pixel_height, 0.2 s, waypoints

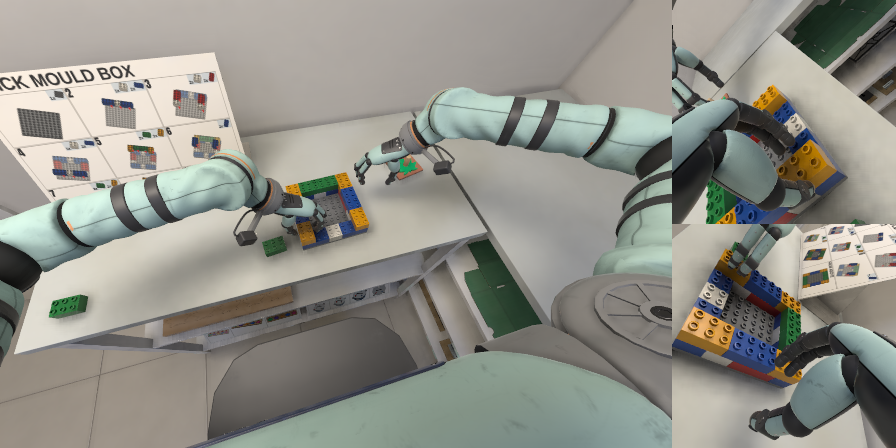R 109 440 363, 0 100 0, -100 0 10, 46, tips 12 10 105, 20 68 105, 5 69 105. L -49 469 246, 3 100 -5, -95 2 -32, 36, tips 13 -15 104, 20 -64 105, 6 -64 105. Base. Head -15 53. Camera 528, 3 87 48, 100 -4 0

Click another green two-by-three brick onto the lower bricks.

R374179087500500500501t500500500i500500500 L293224080500490500513t500507500i500493500m500493500 B500500500
